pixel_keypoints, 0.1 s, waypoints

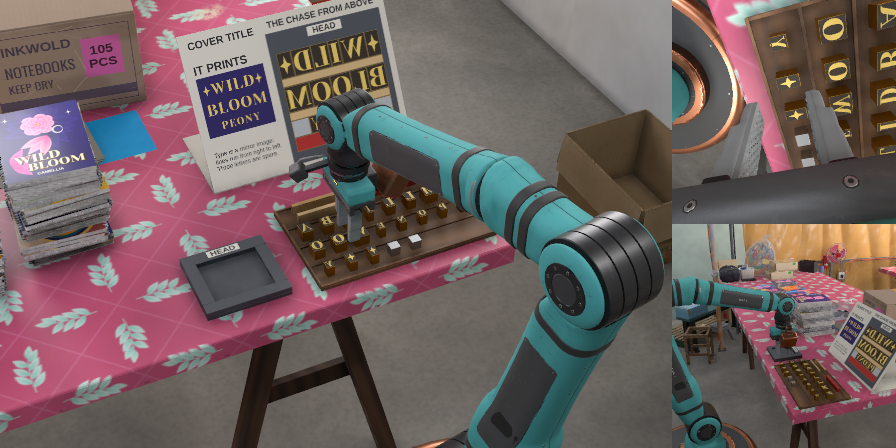R 21 4 1906, 0 75 66, -40 -61 69, 35. Camera 1378, -1 -75 -66

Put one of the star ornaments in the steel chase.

R512450518
